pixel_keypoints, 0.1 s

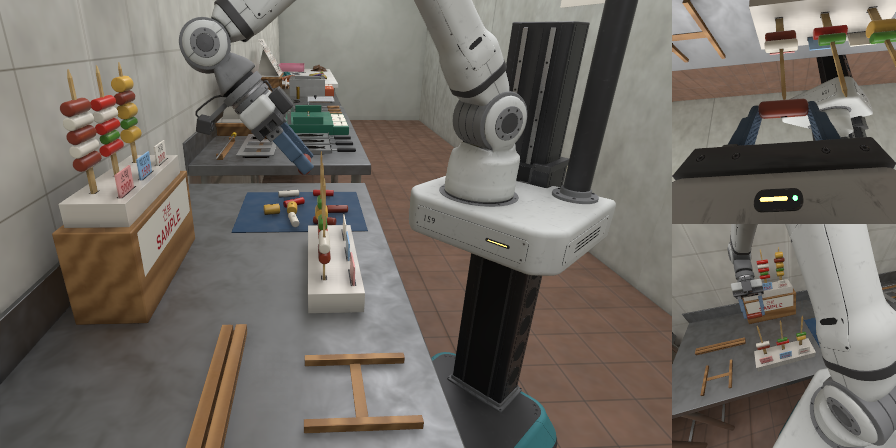R -52 -106 726, 63 70 34, -5 -39 92, 59. Base. Camera 451, 1 -92 -39

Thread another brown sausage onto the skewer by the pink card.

R424318503474412507473395499 B500500500
